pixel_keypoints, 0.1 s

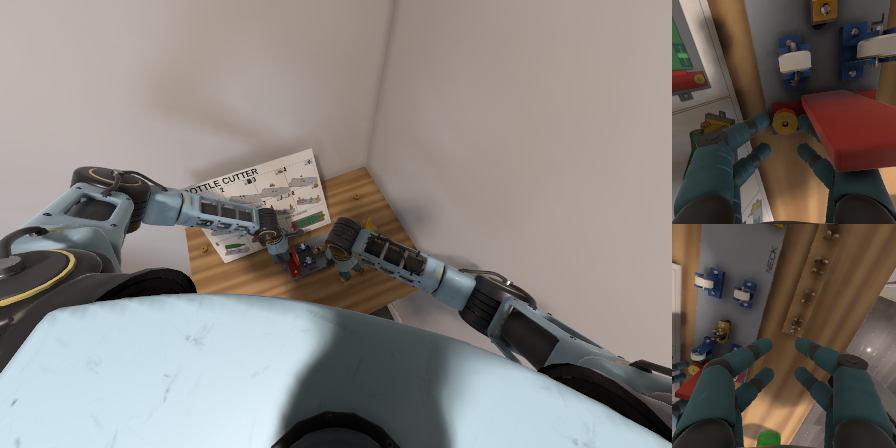R 17 127 689, 0 44 90, 68 66 -33, 22, tips 19 -19 131, 19 19 131, -19 19 131, -19 -19 131. L -191 97 811, 0 44 90, 25 87 -43, 27, tips 18 21 130, 19 -23 131, -19 -23 131, -19 23 131. Base. Camera 804, 0 -45 -89

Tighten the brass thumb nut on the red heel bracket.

R505541500500552500509567500i500500500m500500500r500500500 L439519500448549497446527503t500501500i500500500m500500500r500500500 B500500500
